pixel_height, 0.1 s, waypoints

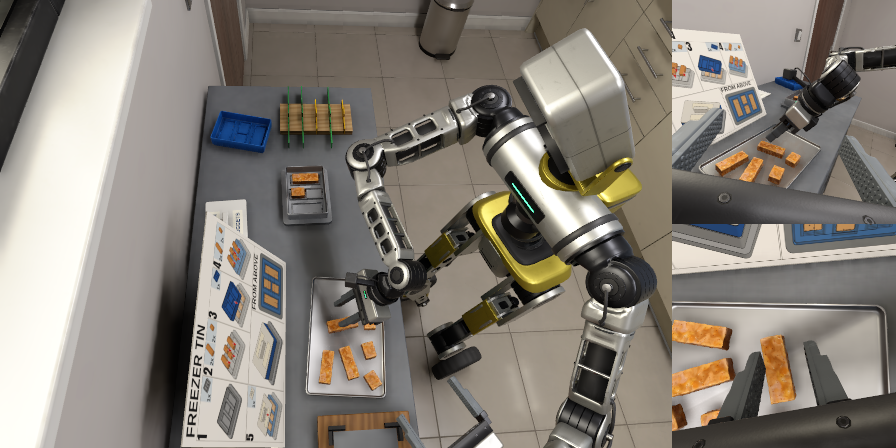R 90 969 305, -55 82 -13, -23 -1 97, 38. L 229 808 96, -54 7 84, 84 8 54, 110. Base. Camera 1028, 7 87 48, 100 -8 0

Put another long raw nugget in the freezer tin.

R344317058499499501500 L429401221 B500500500
